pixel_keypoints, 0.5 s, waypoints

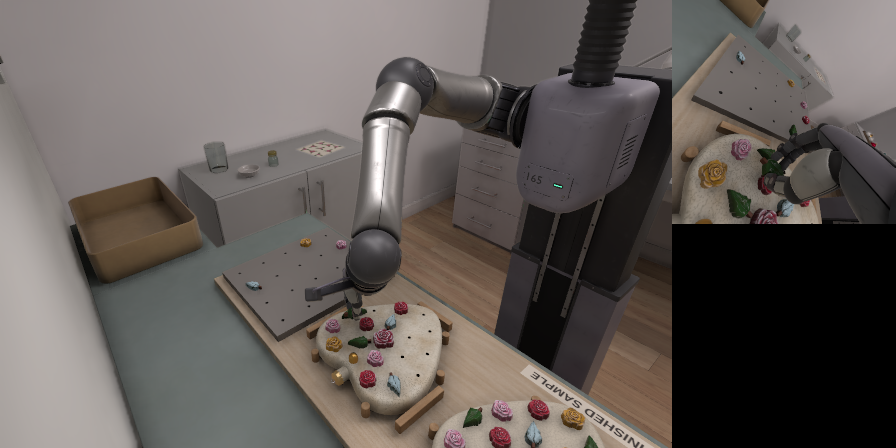R 33 147 678, 5 86 50, -12 -50 86, 13, tips 12 26 104, 20 52 105, 6 51 104, -9 36 47. Base. Camera 569, -5 -86 -51

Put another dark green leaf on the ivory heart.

R545559446542653460546641443t501507498i499493498m500497499r500500500 B500500500
